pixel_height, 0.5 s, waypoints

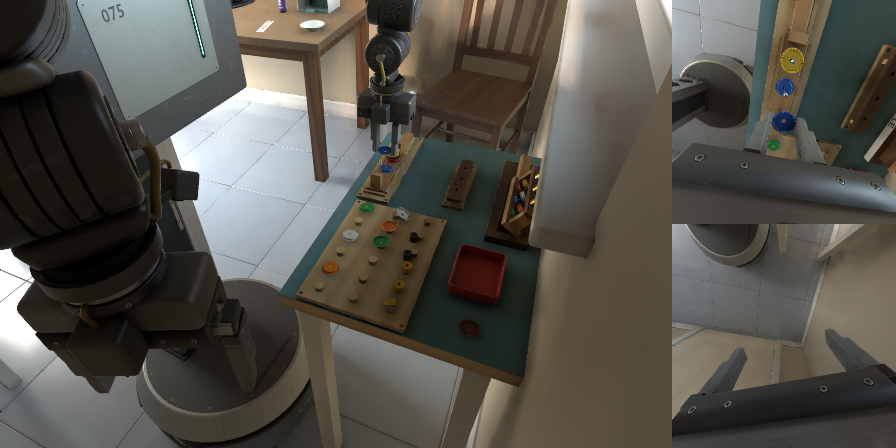R -149 316 178, 0 100 0, 100 0 -1, 110. L 83 495 806, 0 100 -1, 91 0 -41, 31. Camera 588, -3 66 75, 100 5 0

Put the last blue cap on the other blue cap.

R173373272 L386143082500500500469
